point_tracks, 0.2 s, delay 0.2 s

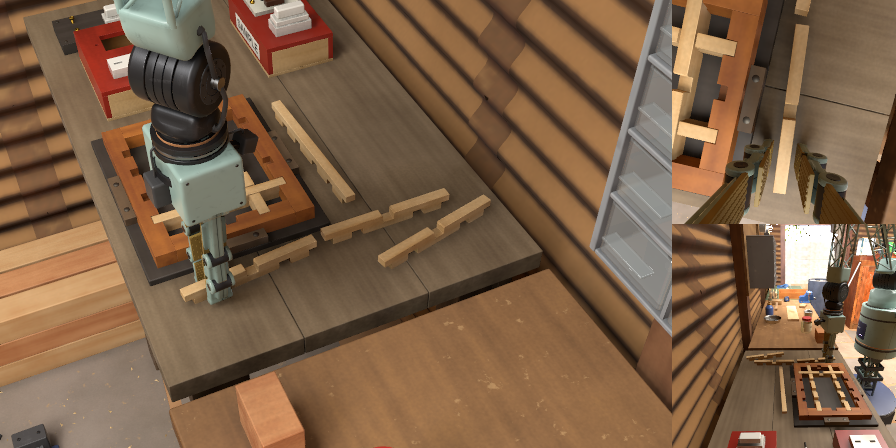R -169 72 1244, 1 71 70, 50 61 -62, 30. Camera 955, -1 -71 -70
0: (201.2, 212.8, 1.160)
1: (203.4, 264.5, 1.259)
2: (218.8, 288.1, 1.229)

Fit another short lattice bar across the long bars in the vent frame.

0: (232.9, 200.5, 1.175)
1: (232.6, 252.5, 1.275)
2: (248.5, 275.6, 1.244)
